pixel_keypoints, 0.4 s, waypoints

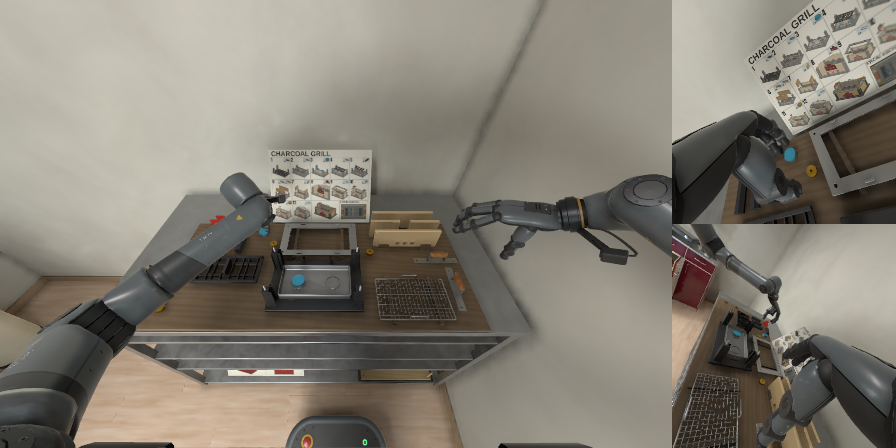R 334 36 513, -26 57 78, -82 -55 13, 96, tips 17 -13 122, 29 106 123, 6 107 125, -18 107 121. L -228 -13 740, 1 71 70, 21 69 -70, 52, tips 16 -12 124, 27 -81 125, 6 -81 124, -13 -40 66. Base. Head 0 45. Camera 692, 0 -71 -71

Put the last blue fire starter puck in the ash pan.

R693473500t500500500 L414441615421494602425471604t500500500i500500500m500500500r500500500 B500500500 E500501
